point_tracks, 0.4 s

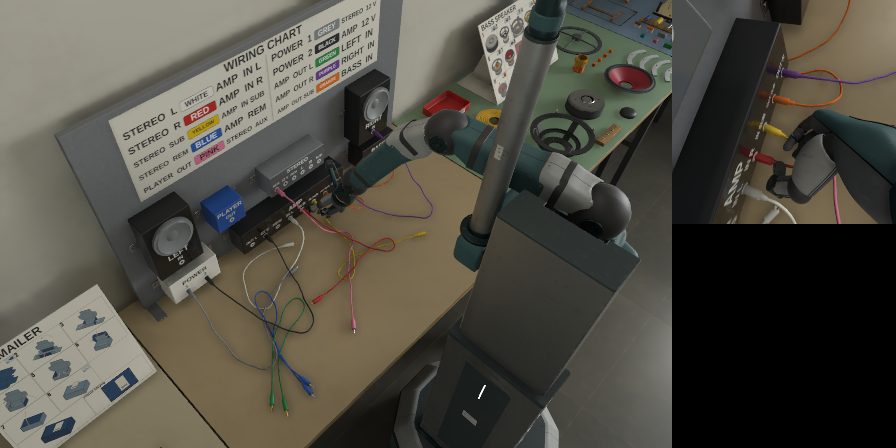R -67 -32 1677, -83 39 41, 49 13 86, 11, tips 17 29 107, 17 66 108, 6 44 74. Base. Camera 1326, 0 -64 -77
0: (346.0, 195.8, 1.627)
1: (309.9, 211.5, 1.663)
2: (315.2, 213.0, 1.690)
3: (0.017, 0.029, 0.107)
4: (0.017, 0.066, 0.108)
5: (0.006, 0.044, 0.074)
base: (0.000, 0.000, 0.000)

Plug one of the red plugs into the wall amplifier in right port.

0: (336.7, 197.6, 1.641)
1: (301.1, 213.4, 1.676)
2: (306.5, 214.8, 1.703)
3: (0.017, 0.029, 0.106)
